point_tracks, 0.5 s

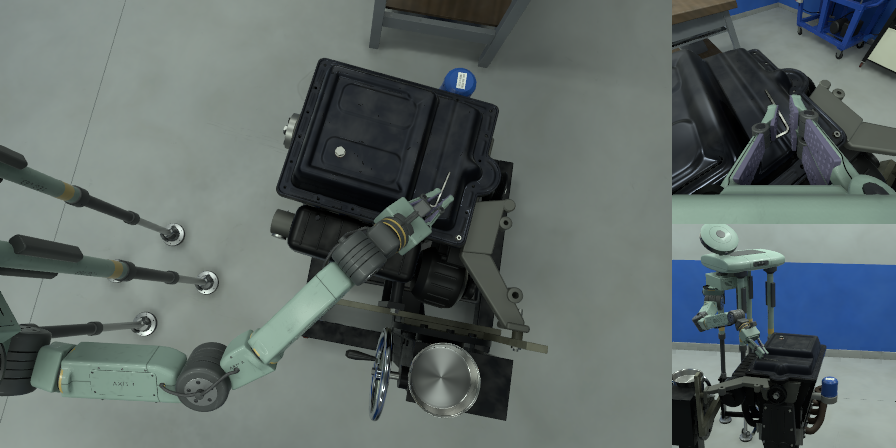R 202 -47 897, 67 -43 61, 62 78 -13, 14. Camera 1885, 0 -17 -99
0: (401.7, 225.0, 0.823)
1: (430.8, 192.8, 0.899)
2: (441.7, 205.8, 0.895)

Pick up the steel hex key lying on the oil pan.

0: (394.9, 216.4, 0.826)
1: (424.5, 185.0, 0.902)
2: (435.3, 197.9, 0.898)
